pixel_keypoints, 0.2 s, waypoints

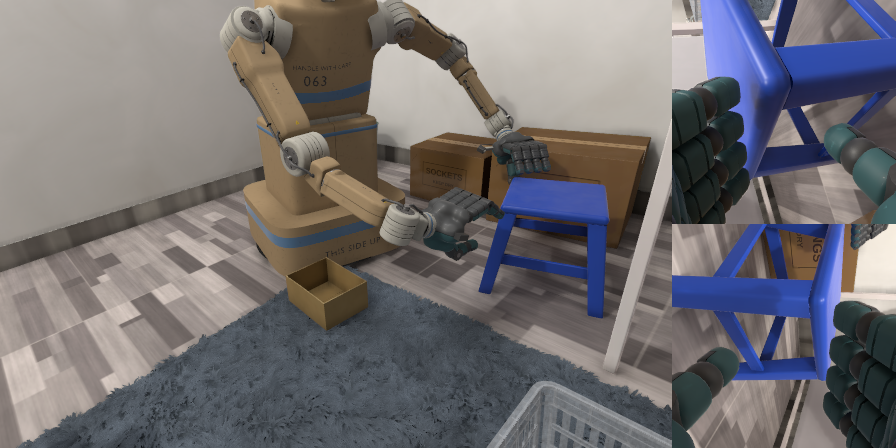R 358 6 1045, 83 2 56, 22 -93 -29, 74, tips 0 -51 181, 43 48 184, 14 48 184, -14 48 184, -43 48 184. L 619 -154 1325, 12 79 -60, 3 60 80, 65, tips 0 47 180, 43 -44 183, 14 -44 183, -14 -44 183, -43 -44 183. Camera 739, -7 -90 -43

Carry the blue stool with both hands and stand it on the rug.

R606501500631529501645474499t500498500i500501500m500501500r500501500l500501500 L678392487688442483696418489t500495500i500505500m500505500r500505500l500505500
